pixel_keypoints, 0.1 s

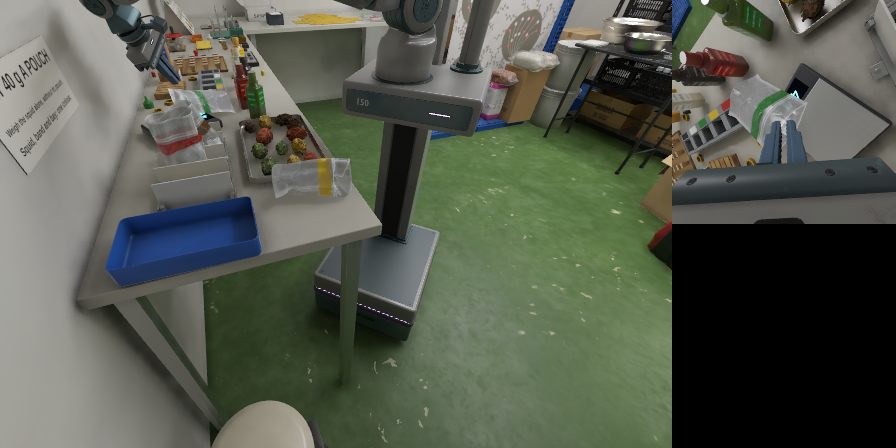R -457 -412 861, 23 37 90, -6 93 -37, 6. Base. Camera 1236, 0 -75 -66

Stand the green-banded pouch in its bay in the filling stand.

R305232506340279510339292508 B500500500
